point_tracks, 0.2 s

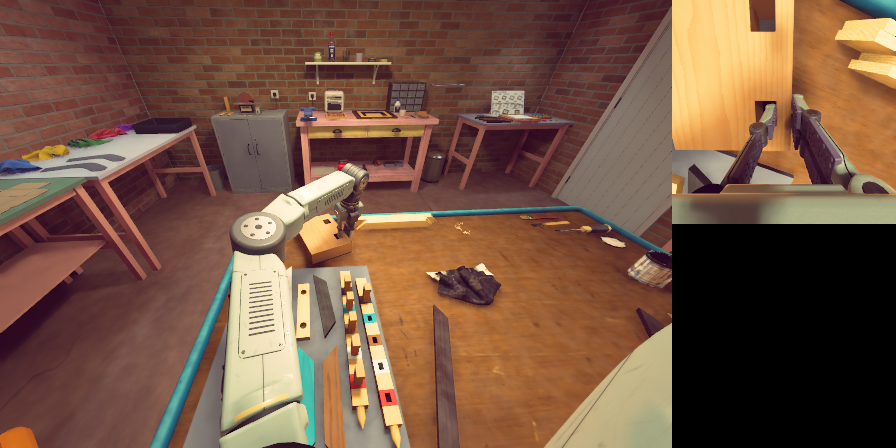R 29 33 840, -10 69 71, 90 -24 36, 18. Base. Head -29 36. Camera 577, 0 -81 -58
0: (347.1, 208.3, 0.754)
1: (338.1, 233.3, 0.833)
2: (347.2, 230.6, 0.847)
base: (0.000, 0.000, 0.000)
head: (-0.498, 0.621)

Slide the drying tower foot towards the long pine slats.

0: (351.2, 207.3, 0.754)
1: (344.0, 231.7, 0.836)
2: (348.7, 230.2, 0.844)
head: (-0.496, 0.622)
